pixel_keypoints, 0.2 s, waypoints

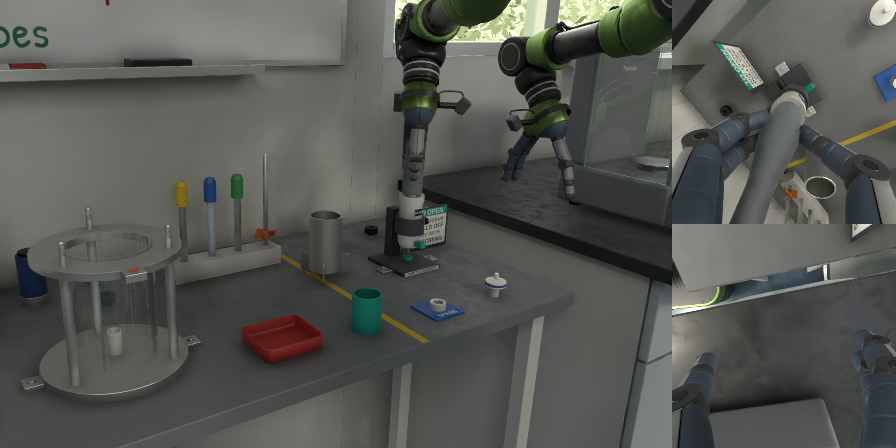R 380 -79 1236, -3 95 30, -49 -28 83, 126, tips 0 -75 146, 12 74 147, -12 74 147. L 135 -97 1144, -3 89 46, -9 46 -88, 24, tips 0 20 143, 12 -21 146, -12 -21 146. Base. Camera 436, 3 -95 -31

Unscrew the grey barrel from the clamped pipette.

R708340500 L589313505581418510572408495t500463478i500535481m500534483 B500500500
